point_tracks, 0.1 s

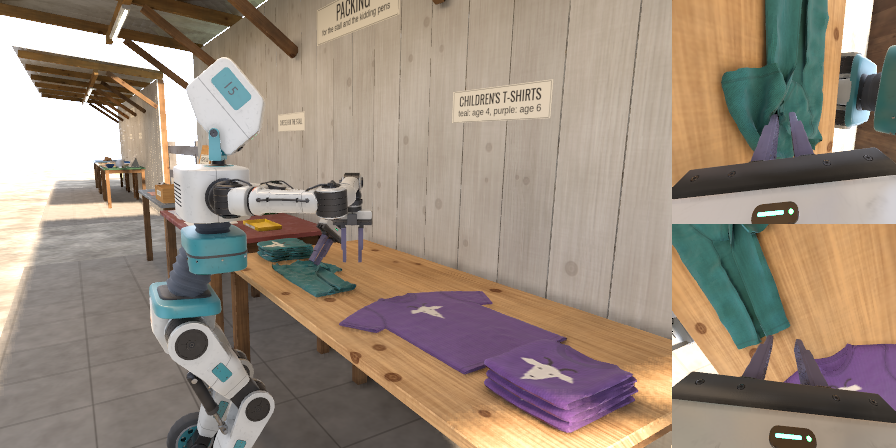R 55 116 1560, 1 98 17, 100 0 -4, 40. L -84 146 1842, -47 84 -27, -59 -53 -61, 20. Base. Camera 506, 0 -98 -18
0: (351.3, 222.5, 1.539)
1: (342.4, 257.3, 1.561)
2: (360.1, 257.3, 1.558)
10: (328.3, 234.2, 1.874)
11: (310.9, 257.1, 1.829)
12: (317.1, 261.9, 1.854)
base: (0.000, 0.000, 0.000)

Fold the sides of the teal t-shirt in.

0: (351.3, 222.5, 1.539)
1: (342.4, 257.3, 1.561)
2: (360.1, 257.4, 1.558)
10: (328.9, 230.3, 1.872)
11: (312.8, 254.6, 1.835)
12: (319.5, 258.8, 1.859)
